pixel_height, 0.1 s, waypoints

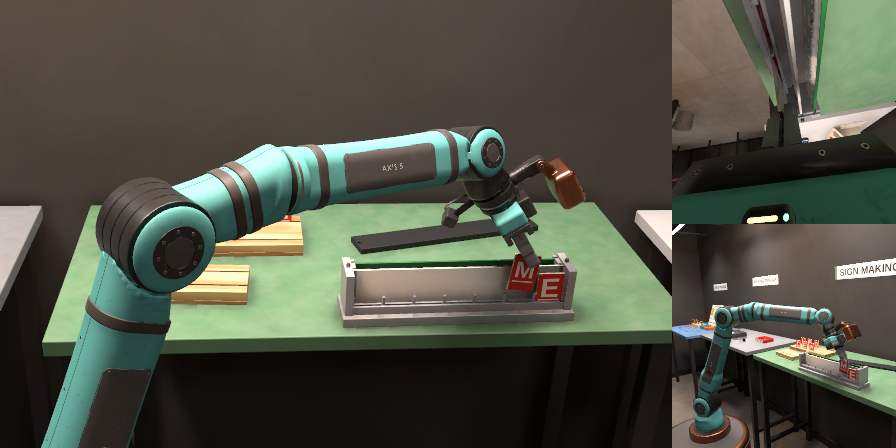R 350 708 1375, 53 84 6, -11 0 99, 3. Base. Camera 826, 1 43 90, 100 -3 0

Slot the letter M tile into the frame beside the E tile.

R530261111500500500497 B500501500
